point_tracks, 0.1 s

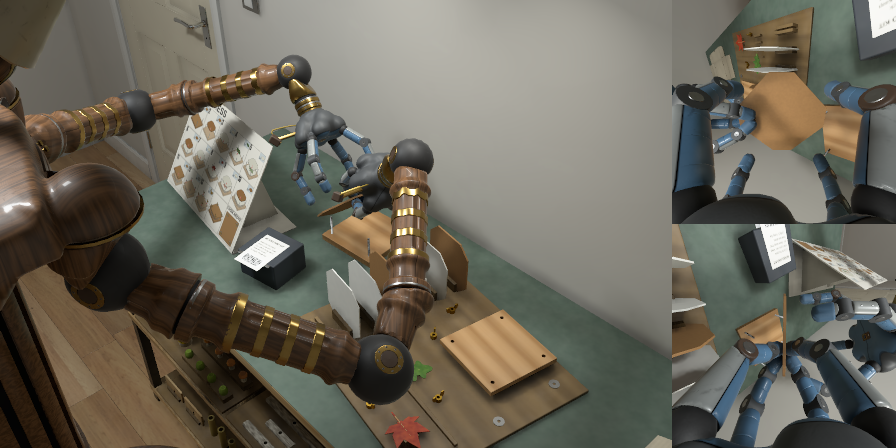R 52 -60 1652, -31 21 93, 34 -89 31, 6, tips 0 -13 179, 13 0 178, 0 13 179, -13 0 178. L 12 -93 1717, 38 92 -8, -83 38 40, 151, tips 0 86 179, 85 0 179, 0 -85 179, -85 0 179. Base. Camera 1193, -5 -80 -60
0: (378.6, 181.8, 1.541)
1: (356.7, 200.9, 1.648)
2: (360.6, 190.6, 1.656)
3: (0.000, -0.013, 0.179)
4: (0.013, 0.000, 0.178)
5: (0.000, 0.013, 0.179)
6: (-0.013, 0.000, 0.178)
10: (320.1, 135.1, 1.726)
11: (309.5, 197.3, 1.751)
12: (371.8, 167.3, 1.683)
13: (0.000, 0.086, 0.179)
14: (0.085, 0.000, 0.179)
15: (0.000, -0.085, 0.179)
16: (-0.085, 0.000, 0.179)
base: (0.000, 0.000, 0.000)

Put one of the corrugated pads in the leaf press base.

0: (378.5, 181.7, 1.541)
1: (357.1, 199.7, 1.649)
2: (360.1, 191.8, 1.655)
3: (0.001, -0.004, 0.174)
4: (0.002, -0.006, 0.172)
5: (-0.003, 0.002, 0.172)
6: (-0.004, 0.003, 0.174)
10: (323.0, 139.8, 1.724)
11: (312.3, 202.0, 1.749)
12: (374.9, 172.1, 1.681)
14: (0.086, 0.000, 0.179)
